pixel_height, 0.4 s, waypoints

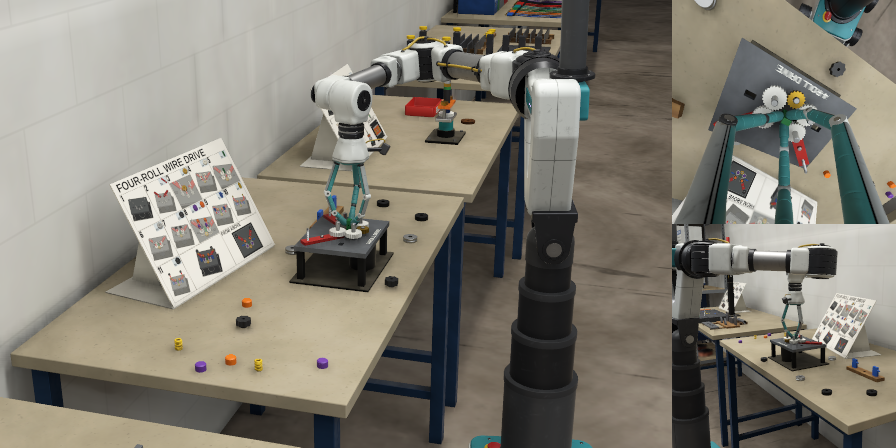R 28 806 2181, -1 100 -4, -30 -4 -95, 6, tips 0 -7 198, 9 5 198, -9 6 199. Base. Camera 927, 0 35 94, 100 1 0

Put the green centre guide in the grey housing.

R349221119500500500504t500498500i501501500m499501500 B500500500
